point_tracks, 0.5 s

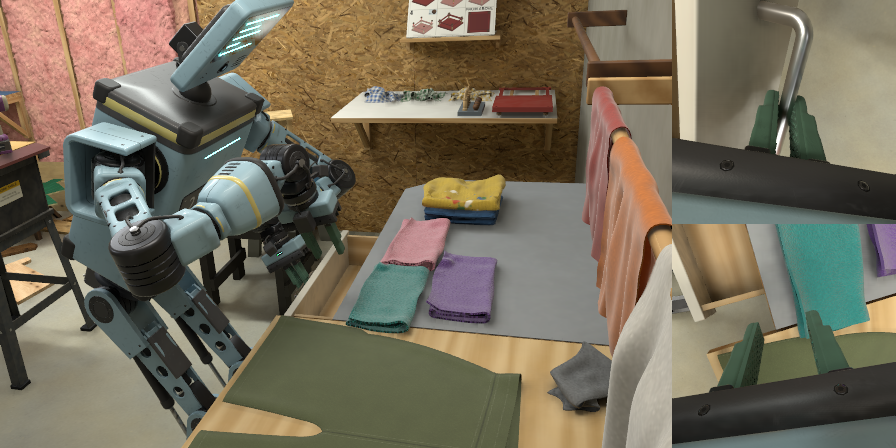R -15 50 1289, 38 78 50, 90 -18 -40, 40. L -78 158 1640, 51 86 8, -79 43 43, 12. Base. Camera 1512, -7 -92 -38
0: (302.9, 200.2, 1.229)
1: (313.9, 250.6, 1.301)
2: (340.9, 245.6, 1.277)
10: (279.7, 245.0, 1.631)
11: (299.4, 287.8, 1.647)
12: (309.0, 282.9, 1.633)
base: (0.000, 0.000, 0.000)

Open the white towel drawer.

10: (275.9, 245.1, 1.634)
11: (294.5, 287.9, 1.652)
12: (302.5, 284.4, 1.641)
